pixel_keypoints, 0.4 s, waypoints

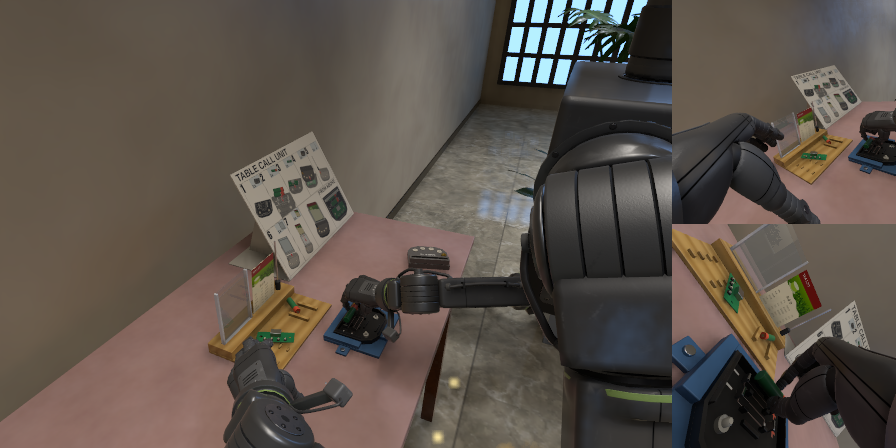R 36 186 908, -15 57 81, -85 -50 20, 3, tips 13 28 104, 13 50 106, 5 37 54, -8 35 49, -18 34 44. L -72 204 571, 22 42 88, 59 66 -46, 81, tips 13 10 103, 18 -89 104, 3 -89 105, -11 -90 102, -24 -88 86. Base. Camera 630, 0 -88 -47

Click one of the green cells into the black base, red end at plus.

R527592506518633504512627503t501505499i501494498m500500501r500500500l501500501 L412705500 B500500500
